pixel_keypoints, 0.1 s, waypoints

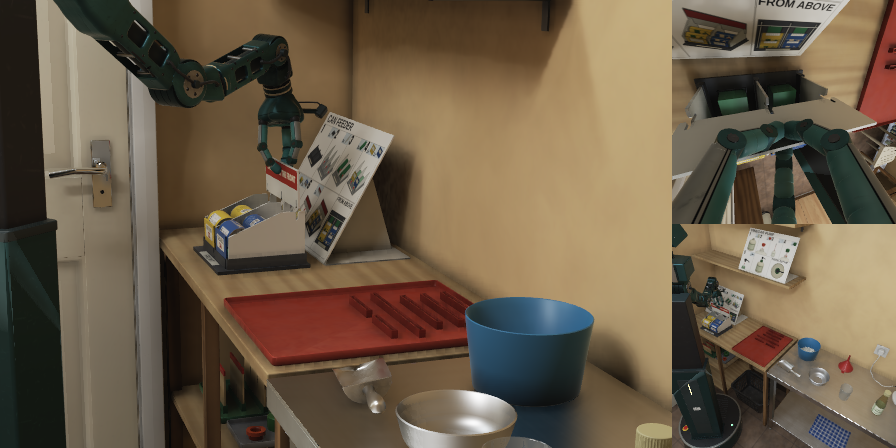R -110 -121 2349, 6 99 -12, -21 -10 -97, 0, tips 0 -7 152, 6 4 152, -10 6 153. Base. Camera 587, 1 -98 -22

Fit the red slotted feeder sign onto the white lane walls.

R445339501448424500447423503t500513493i485492490m519489488 B501500501
